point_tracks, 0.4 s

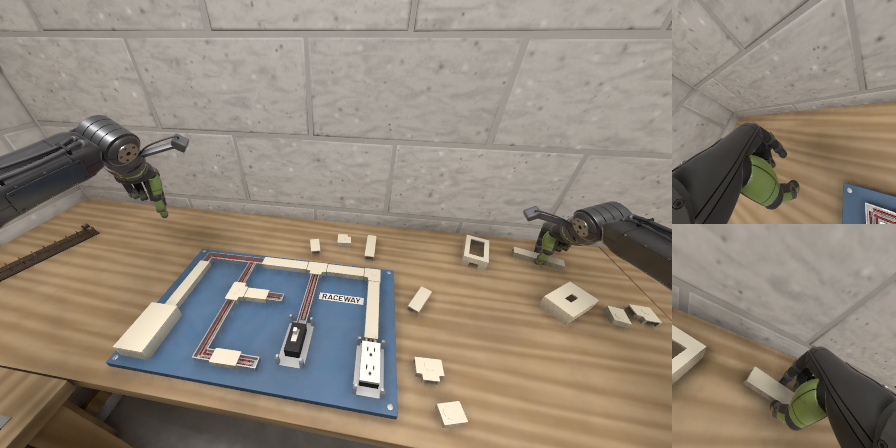R 540 82 683, 3 77 64, 46 -57 68, 12, tips 15 27 124, 15 64 125, 6 44 73, -10 40 65, -21 39 59. L -422 -41 625, 0 80 60, 52 52 -68, 22, tips 15 -21 124, 15 -73 125, 6 -43 74, -10 -40 66, -21 -39 59. Base. Camera 493, 0 -80 -60
0: (561.8, 218.7, 0.607)
1: (538.0, 257.9, 0.672)
2: (537.1, 250.1, 0.694)
3: (0.015, 0.027, 0.124)
4: (0.015, 0.064, 0.125)
5: (0.006, 0.044, 0.073)
6: (-0.010, 0.040, 0.065)
7: (-0.021, 0.039, 0.059)
10: (139.7, 159.4, 0.553)
11: (162.6, 210.2, 0.611)
12: (161.6, 202.1, 0.640)
13: (0.015, -0.021, 0.124)
14: (0.015, -0.073, 0.125)
15: (0.006, -0.043, 0.074)
16: (-0.010, -0.040, 0.066)
17: (-0.021, -0.039, 0.059)
base: (0.000, 0.000, 0.000)

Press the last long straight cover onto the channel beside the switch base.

0: (563.1, 216.5, 0.603)
1: (538.9, 254.7, 0.673)
2: (538.4, 249.7, 0.687)
3: (0.016, 0.038, 0.122)
4: (0.017, 0.053, 0.122)
5: (0.006, 0.044, 0.069)
6: (-0.010, 0.040, 0.061)
7: (-0.021, 0.040, 0.055)
10: (139.8, 159.3, 0.553)
11: (162.6, 210.2, 0.611)
12: (161.6, 202.1, 0.640)
